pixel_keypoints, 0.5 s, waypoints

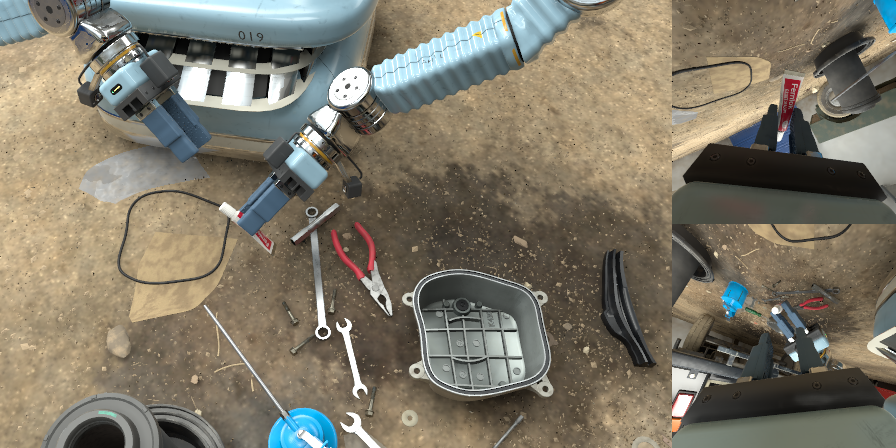R -191 -107 821, 60 74 29, 21 -50 84, 34. L -121 -6 858, -69 72 6, 26 33 -91, 20. Camera 844, 0 -55 -84

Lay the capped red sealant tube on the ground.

R288258496343382496360358496 L451418474414535517410515508
